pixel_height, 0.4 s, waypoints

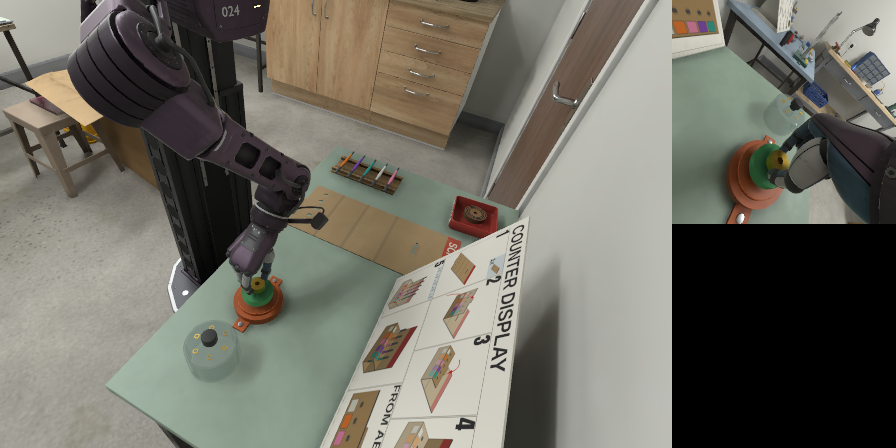R -88 535 378, 0 100 0, -56 0 -83, 12, tips 13 22 104, 13 55 106, 6 38 53, -8 36 47, -18 35 43. Base. Camera 598, 7 70 71, 99 -10 0

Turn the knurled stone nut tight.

R256283064500484500488t501503499i500497500r500500500l500500500 B500500500
